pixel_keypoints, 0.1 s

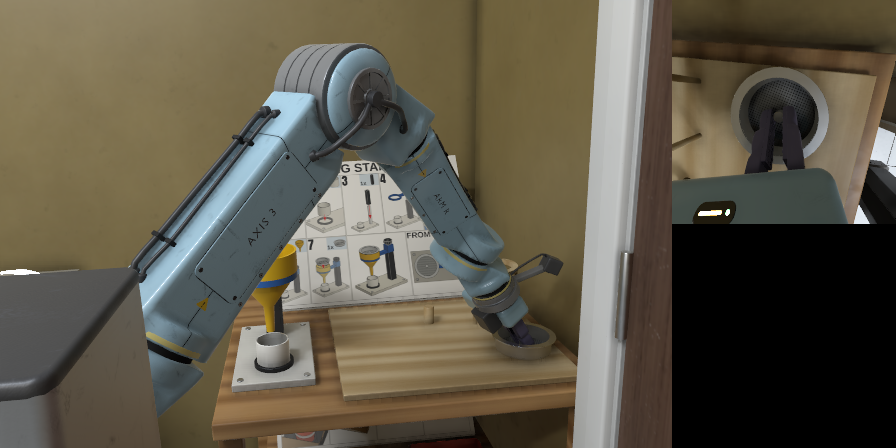R 287 175 846, 54 75 38, 37 19 -91, 10. Base. Camera 1258, -5 -97 -23

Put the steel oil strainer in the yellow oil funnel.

R649572496680652491688660502
